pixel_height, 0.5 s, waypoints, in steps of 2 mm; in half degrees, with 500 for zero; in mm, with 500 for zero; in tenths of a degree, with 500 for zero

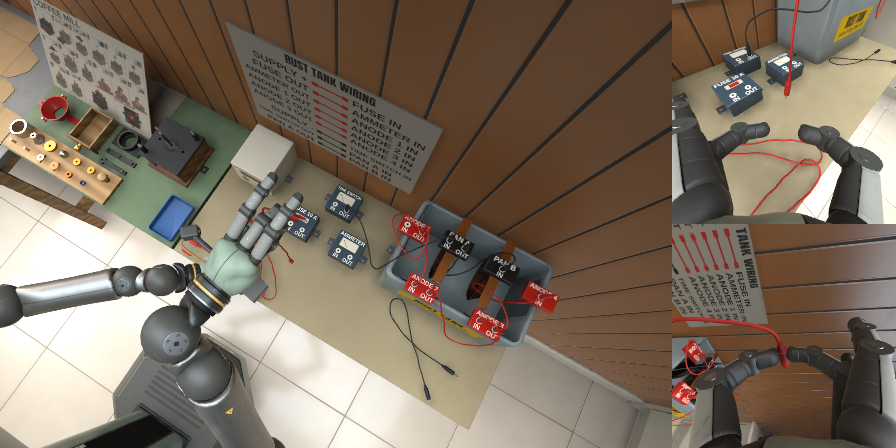R -82 588 181, 63 8 77, 5 -100 6, 6, tips 0 -14 128, 23 78 145, 0 9 132, -23 77 145. L -229 1083 182, 86 46 23, 24 2 -97, 29, tips 0 24 129, 23 -102 130, 0 -23 131, -23 -101 131. Base. Camera 1969, -1 96 27, 100 1 0

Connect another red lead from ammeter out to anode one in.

R285212690500500500494t500506497i500499500m500490495r500499500 L275256432503500500501t500500500i500498499m500500500r500498498 B500500500
